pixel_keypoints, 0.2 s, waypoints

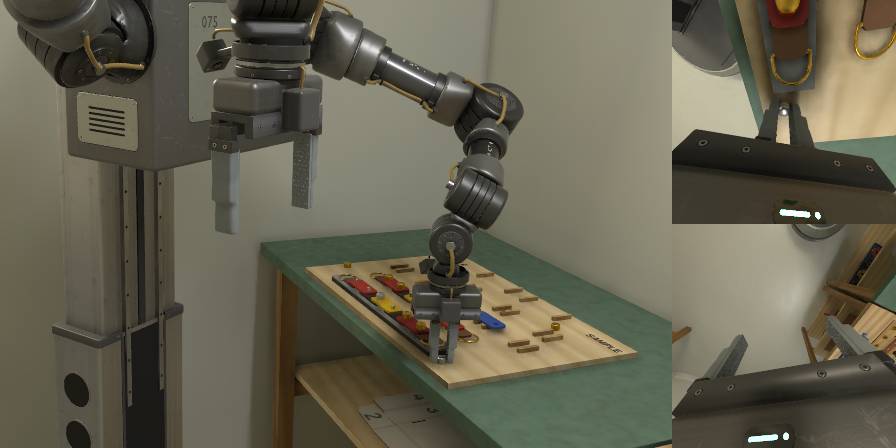R -65 -16 811, -5 96 27, 52 -20 83, 110. L 181 224 1481, -4 96 27, 100 2 8, 16. Base. Camera 627, 5 -96 -27

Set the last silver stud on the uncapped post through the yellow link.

L609590499610689498599688499 B500500500
